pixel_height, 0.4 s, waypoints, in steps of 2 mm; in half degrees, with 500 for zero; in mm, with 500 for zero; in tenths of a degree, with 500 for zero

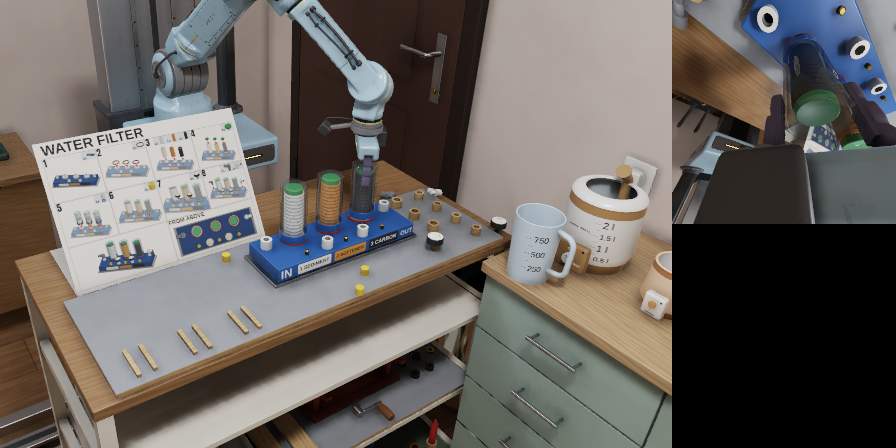R 94 622 1304, 0 100 1, 4 1 -100, 57. Base. Camera 1584, 3 51 86, 100 -5 0

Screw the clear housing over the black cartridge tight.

R373170480499605501494
